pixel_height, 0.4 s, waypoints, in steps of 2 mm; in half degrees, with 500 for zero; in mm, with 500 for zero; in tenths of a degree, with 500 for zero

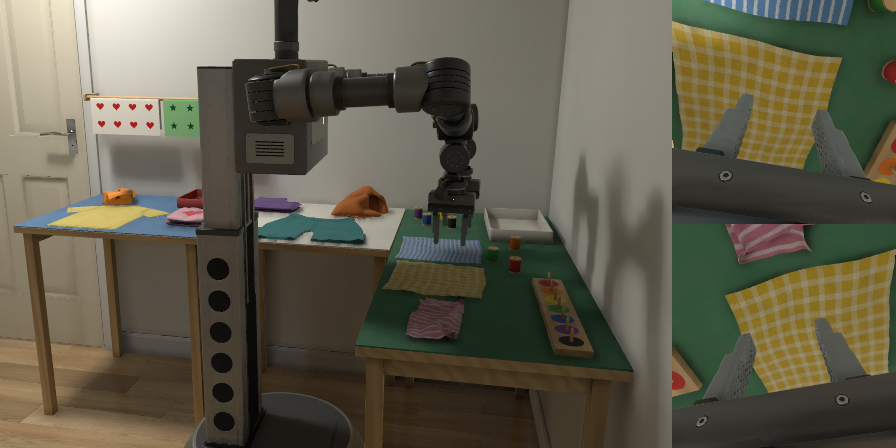R 288 429 1520, 0 100 0, -96 0 28, 55. L 340 429 1701, 0 100 0, 96 0 -28, 55. Base. Camera 1332, 0 25 97, 100 -1 0

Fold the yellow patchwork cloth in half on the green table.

R433274403500499500500 L440253402
